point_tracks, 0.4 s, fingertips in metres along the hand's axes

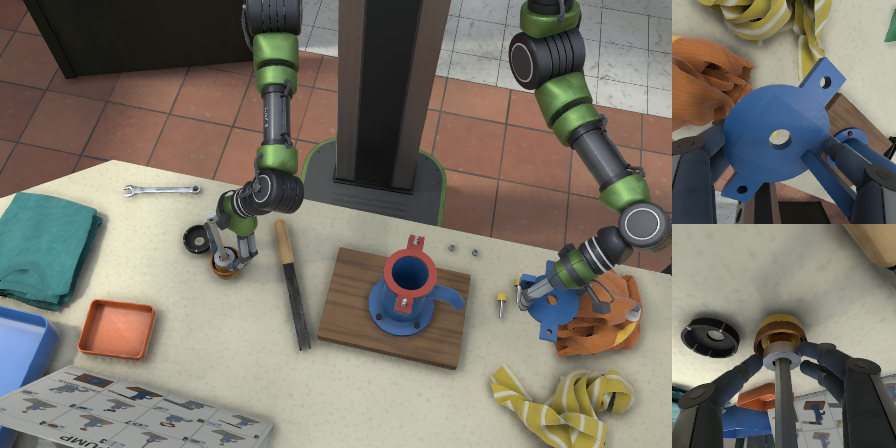R -225 65 1341, -29 73 62, 77 56 -30, 38, tips 0 -31 145, 12 24 146, -12 24 145. L 380 137 1189, -19 53 83, -92 19 -34, 66, tips 0 43 143, 12 -41 145, -12 -39 145. Camera 1277, 1 -46 -89
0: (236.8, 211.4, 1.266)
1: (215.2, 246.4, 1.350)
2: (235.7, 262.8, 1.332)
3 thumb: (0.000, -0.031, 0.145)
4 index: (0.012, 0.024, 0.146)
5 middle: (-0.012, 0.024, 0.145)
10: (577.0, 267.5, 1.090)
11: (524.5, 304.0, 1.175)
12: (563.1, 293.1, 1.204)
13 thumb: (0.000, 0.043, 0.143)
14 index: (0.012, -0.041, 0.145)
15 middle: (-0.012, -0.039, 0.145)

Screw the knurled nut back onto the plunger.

0: (212.1, 204.3, 1.271)
1: (208.9, 255.6, 1.337)
2: (239.6, 249.4, 1.344)
4 index: (0.012, 0.030, 0.147)
5 middle: (-0.012, 0.029, 0.146)
10: (577.3, 267.0, 1.088)
11: (528.1, 302.7, 1.176)
12: (560.2, 293.7, 1.200)
13 thumb: (0.000, 0.014, 0.137)
14 index: (0.012, -0.021, 0.143)
15 middle: (-0.012, -0.024, 0.144)
